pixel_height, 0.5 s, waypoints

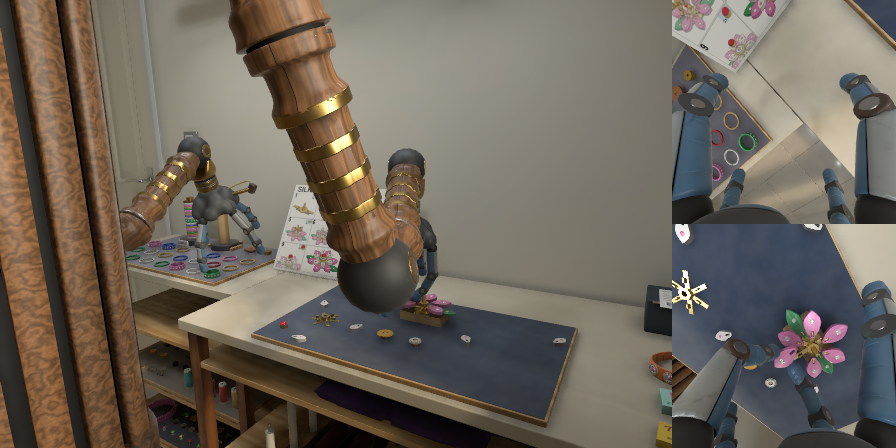R 146 381 988, -1 100 1, 90 1 -44, 22, tips 0 -21 178, 133 0 168, 0 21 179, -128 0 170. L -310 326 1263, 19 94 28, 83 0 -55, 195, tips 0 110 179, 110 0 179, 0 -110 179, -110 0 179. Base. Camera 470, -1 21 98, 100 4 0

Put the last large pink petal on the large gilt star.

R415296081499513499485t500504498i494500504m500494497r502500502 L230243144500500500500 B500500500
